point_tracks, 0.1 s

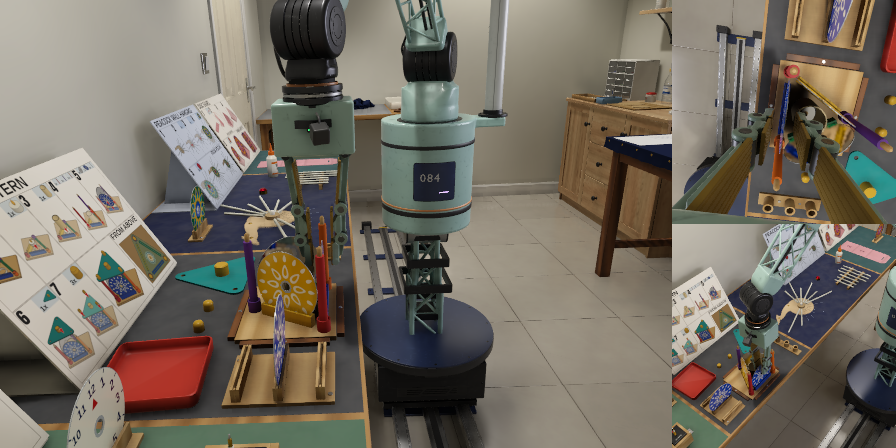R -23 40 798, 4 94 34, -100 4 1, 30. Camera 429, -4 -94 -34
0: (316.7, 177.0, 0.757)
1: (335.8, 246.8, 0.798)
2: (305.8, 248.1, 0.798)

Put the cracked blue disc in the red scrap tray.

0: (316.6, 177.0, 0.757)
1: (326.8, 247.2, 0.798)
2: (314.7, 247.7, 0.798)
